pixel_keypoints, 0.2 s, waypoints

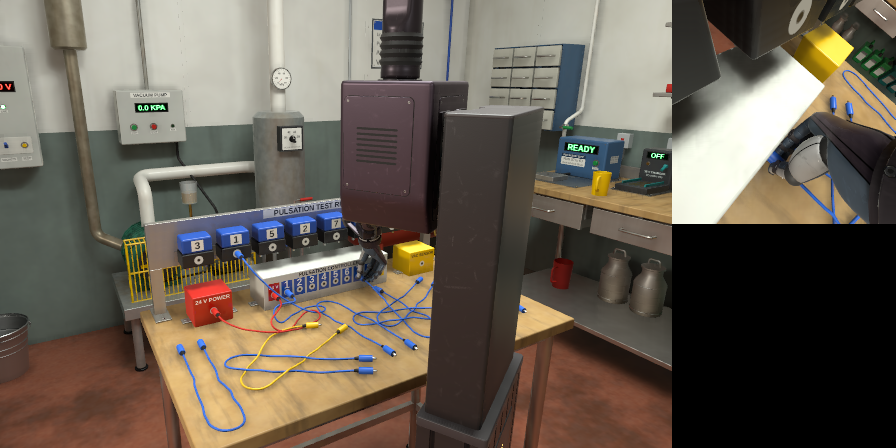R 78 153 1413, -40 90 17, 73 19 66, 7, tips 14 27 105, 17 48 106, 7 47 106, -11 41 102, -23 41 92. Base. Camera 1414, 0 -96 -28

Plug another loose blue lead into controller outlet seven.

R540521504521574506525575502t504540477i498475487m497487493r501496498l500500500 B500500500
